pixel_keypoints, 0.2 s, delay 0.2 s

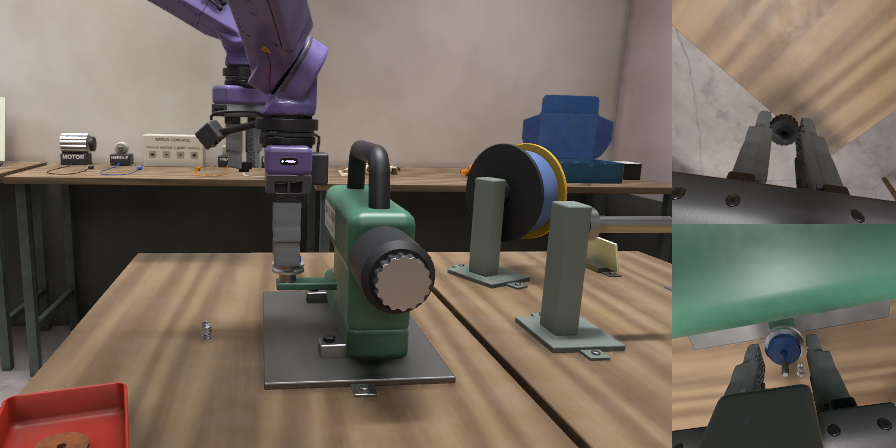R -59 31 667, -3 98 19, 13 19 -97, 41. L -157 -108 975, -3 98 19, -75 11 -66, 25. Base. Camera 262, 3 -98 -19

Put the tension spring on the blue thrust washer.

R394397483 L408297500402405509413404491 B500500500
